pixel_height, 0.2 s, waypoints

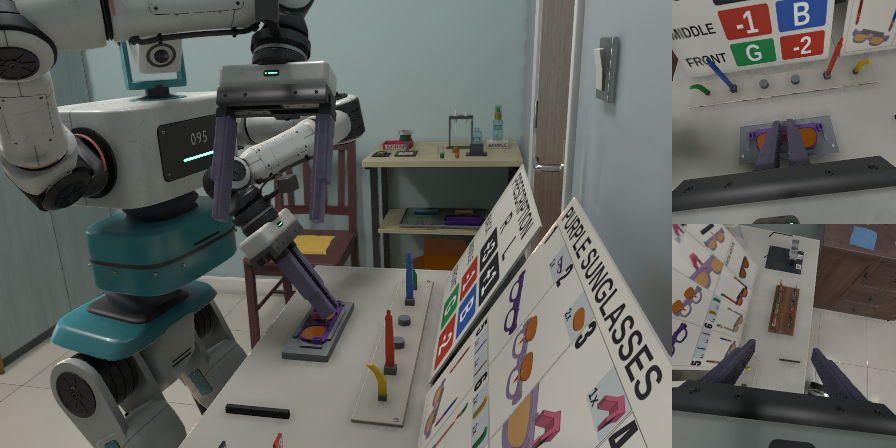R -85 165 600, -11 88 -46, -98 0 22, 101. L -36 392 825, 56 81 -14, -24 0 -97, 12. Base. Camera 438, -2 29 96, 100 6 0

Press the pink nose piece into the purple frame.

R267210273 L326307044500500500488 B500500500
